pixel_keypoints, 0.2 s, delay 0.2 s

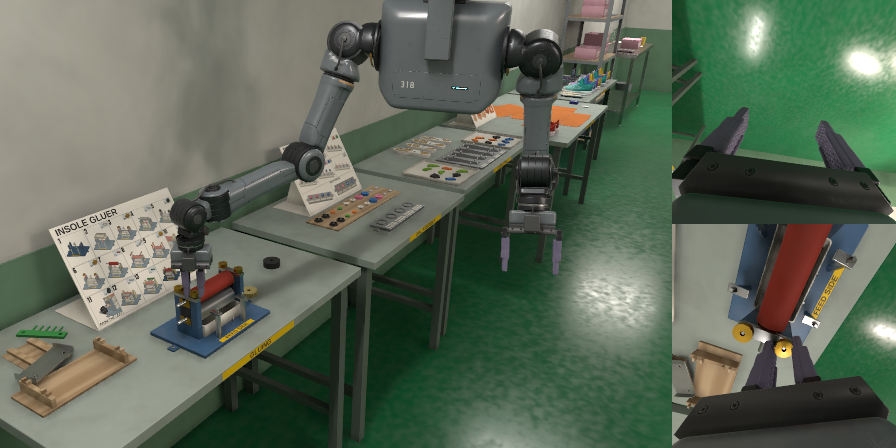R -362 170 1543, -2 92 39, 100 1 4, 24. L 422 94 1316, -4 100 3, 95 5 -31, 94. Base. Camera 908, 2 -92 -38

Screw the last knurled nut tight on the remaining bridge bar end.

R355534500356594507361601493 L694481500 B500500500
